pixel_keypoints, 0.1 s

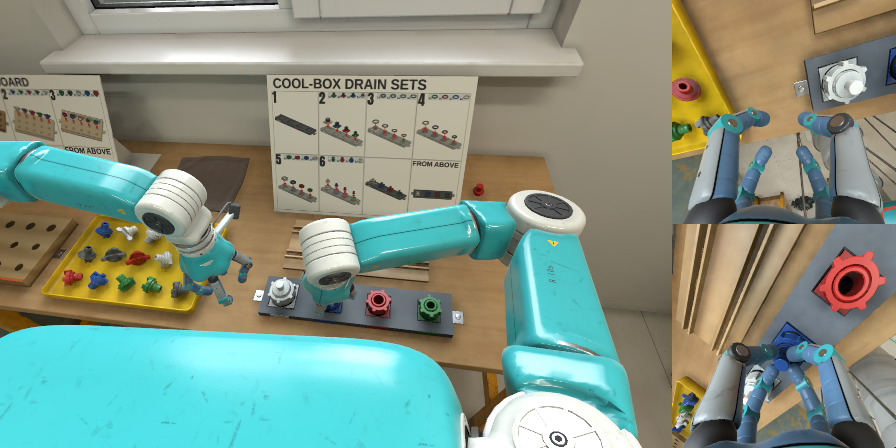R -13 121 641, -2 40 92, -33 86 -38, 17, tips 0 -17 122, 13 0 120, 0 14 120, -17 0 122. L -199 107 630, 8 63 77, 93 -33 17, 46, tips 0 29 123, 30 0 123, 0 -30 123, -30 0 123. Base. Camera 630, -8 -62 -78

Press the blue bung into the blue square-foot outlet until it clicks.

R491564471497566486484619466t500489501i519500503m500519503r489500501 L363529500405579499372596501t500500500i501500500m500500500r500500500 B500500500
